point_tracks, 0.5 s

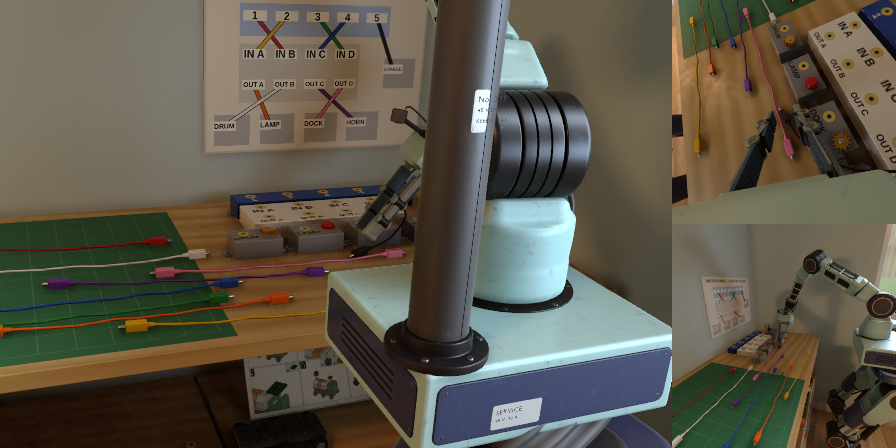R 60 -2 1328, -64 76 12, -24 -34 91, 31. Base. Camera 501, 6 -94 -34
0: (416.9, 167.0, 1.314)
1: (375.1, 227.0, 1.304)
2: (366.6, 216.7, 1.351)
base: (0.000, 0.000, 0.000)

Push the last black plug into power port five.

0: (402.4, 176.9, 1.317)
1: (369.5, 242.1, 1.309)
2: (358.3, 231.5, 1.354)
